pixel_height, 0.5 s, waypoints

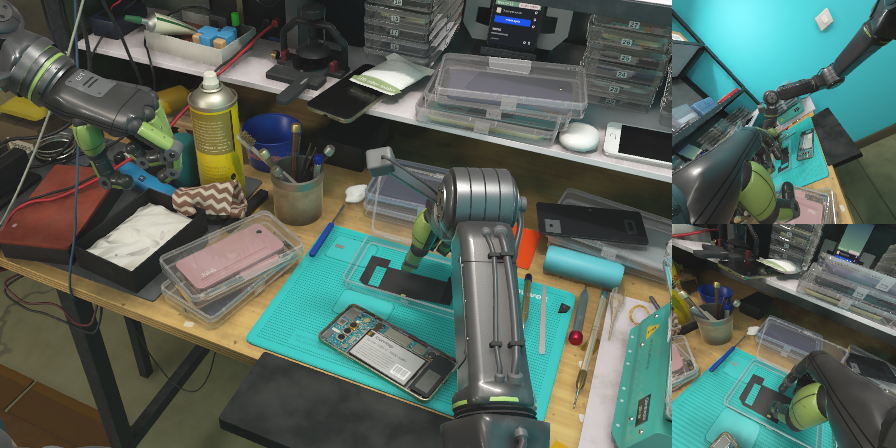R 97 582 653, -32 94 12, 37 1 93, 5, tips 15 32 125, 16 61 125, 7 44 74, -10 40 66, -22 39 59. L -198 445 611, 32 94 -9, -92 33 23, 20, tips 17 -23 106, 17 -71 108, 6 -44 74, -10 -40 66, -21 -39 60. Camera 642, 0 63 78, 100 0 0

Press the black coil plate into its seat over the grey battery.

R411262042501499500499t500500500i500500500m500500500r500501499l500500499 L150186197500500500501t500500500i500500500m500500500l501500500
